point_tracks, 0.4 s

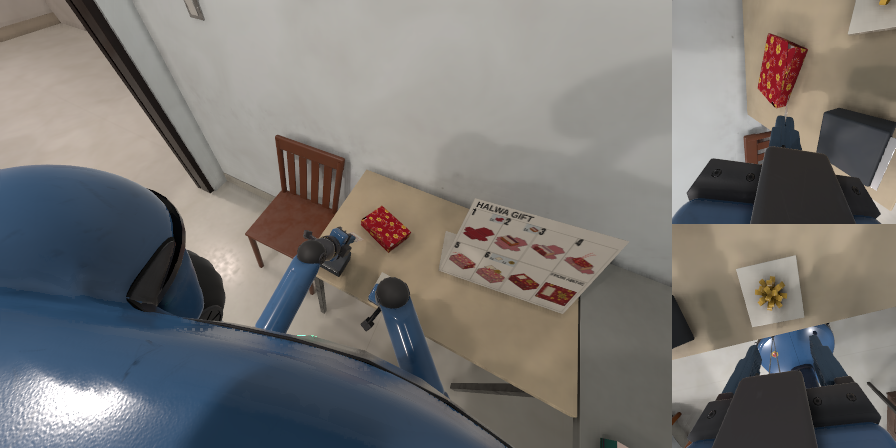R 152 257 769, 9 42 90, 84 46 -30, 70. L 49 49 829, 51 -13 85, -42 82 38, 0. Base. Camera 866, 0 -55 -84
0: (386.8, 298.4, 0.661)
1: (370.4, 295.9, 0.782)
2: (395.8, 311.7, 0.755)
10: (331.1, 244.7, 0.727)
11: (348.0, 239.7, 0.833)
12: (350.6, 235.0, 0.825)
base: (0.000, 0.000, 0.000)

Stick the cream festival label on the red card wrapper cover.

0: (387.1, 297.4, 0.663)
1: (370.7, 295.2, 0.785)
2: (396.0, 310.9, 0.758)
10: (331.5, 244.1, 0.729)
11: (348.3, 239.3, 0.835)
12: (350.9, 234.6, 0.828)
base: (0.051, -0.003, -0.002)
